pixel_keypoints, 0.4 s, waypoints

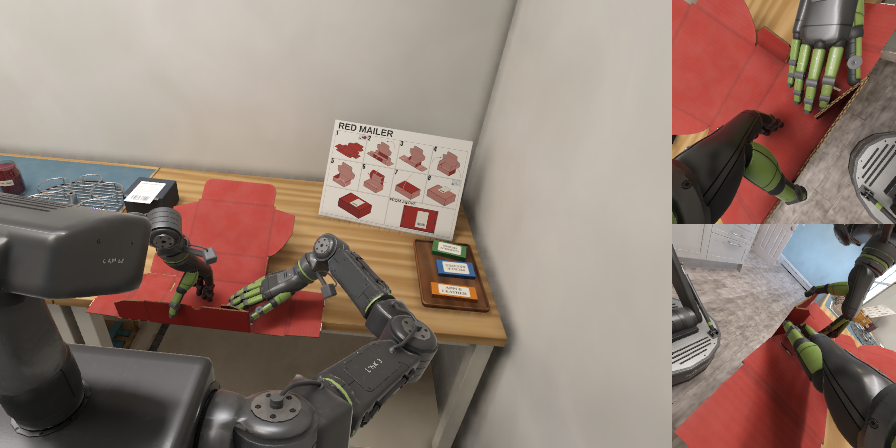R -149 221 1020, -21 82 54, -96 -6 -28, 29, tips 56 104 75, 26 142 97, 4 154 102, -18 145 97, -39 120 88. L -327 181 973, -24 94 25, -37 14 -92, 96, tips 16 9 122, 21 -106 124, 4 -108 125, -13 -107 122, -28 -103 103. Base. Camera 1587, 7 -82 -57

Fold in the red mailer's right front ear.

R442583498447639499423639497t499500500i500499501m501500500r500501499l499502497 L365551507337635503372613503t499499501i500499500m501485497r500500500l500499499 B500500500
